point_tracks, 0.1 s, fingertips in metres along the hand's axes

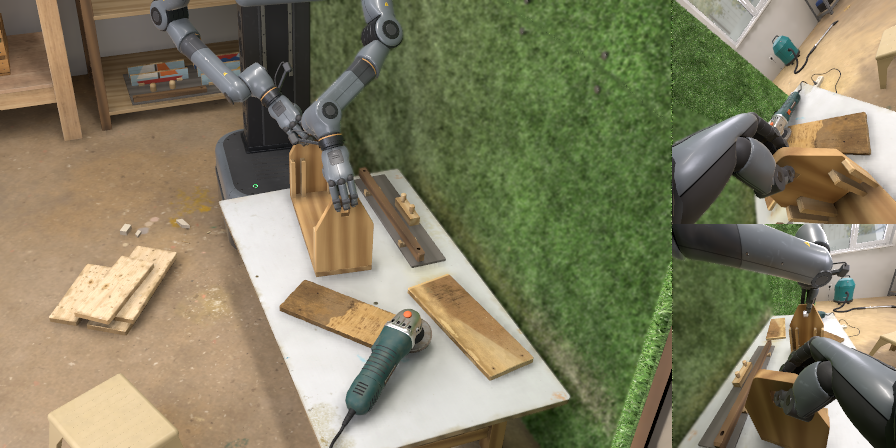R -66 -258 2375, 67 53 52, 19 55 -81, 8, tips 16 36 122, 25 59 123, 6 60 123, -14 60 121. L 9 -52 2084, 18 83 53, -20 -50 84, 10, tips 17 -36 121, 25 -62 123, 6 -62 124, -14 -63 121. Base. Camera 1711, 1 -81 -59
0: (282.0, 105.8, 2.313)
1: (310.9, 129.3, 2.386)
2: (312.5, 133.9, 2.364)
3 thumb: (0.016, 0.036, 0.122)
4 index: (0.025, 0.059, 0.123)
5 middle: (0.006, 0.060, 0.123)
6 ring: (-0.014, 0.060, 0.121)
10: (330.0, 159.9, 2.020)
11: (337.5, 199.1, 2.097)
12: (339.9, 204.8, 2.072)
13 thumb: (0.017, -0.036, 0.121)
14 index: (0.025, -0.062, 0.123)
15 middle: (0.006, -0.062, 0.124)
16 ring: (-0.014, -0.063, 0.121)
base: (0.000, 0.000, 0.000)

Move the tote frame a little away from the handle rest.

0: (274.9, 101.0, 2.298)
1: (304.3, 125.0, 2.370)
2: (305.6, 128.3, 2.354)
3 thumb: (0.022, 0.065, 0.107)
4 index: (0.024, 0.043, 0.116)
5 middle: (0.006, 0.053, 0.120)
6 ring: (-0.014, 0.056, 0.120)
10: (325.1, 154.6, 2.010)
11: (333.2, 194.9, 2.083)
12: (335.0, 198.7, 2.066)
13 thumb: (0.021, -0.062, 0.109)
14 index: (0.024, -0.046, 0.117)
15 middle: (0.006, -0.051, 0.120)
16 ring: (-0.014, -0.058, 0.119)
